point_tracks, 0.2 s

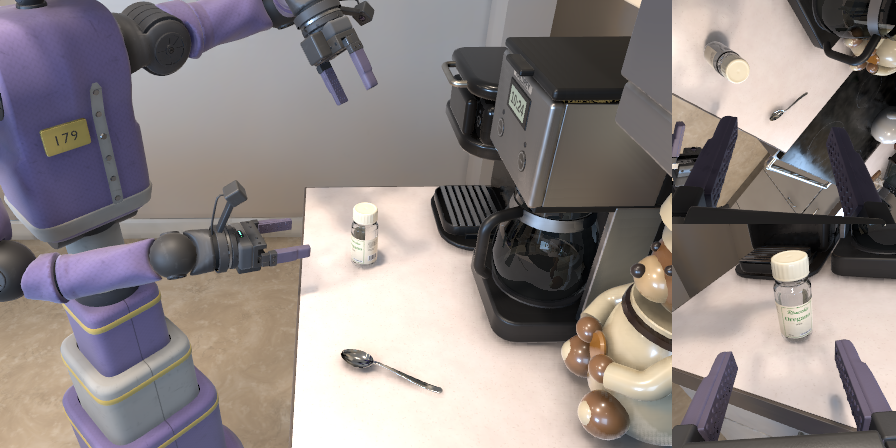R -66 21 860, 90 -13 41, 41 51 -76, 68. L 26 -196 815, 45 88 16, 55 -13 -82, 62. Camera 1491, 0 -83 -56
0: (213.6, 248.3, 0.811)
1: (281.7, 222.1, 0.894)
2: (302.3, 252.5, 0.827)
10: (314.7, 9.2, 0.795)
11: (369.9, 77.5, 0.781)
12: (336.8, 96.3, 0.848)

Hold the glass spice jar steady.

0: (219.7, 252.8, 0.819)
1: (287.3, 227.0, 0.900)
2: (307.5, 257.8, 0.833)
10: (326.4, 28.6, 0.791)
11: (364.1, 109.9, 0.785)
12: (346.4, 110.5, 0.862)
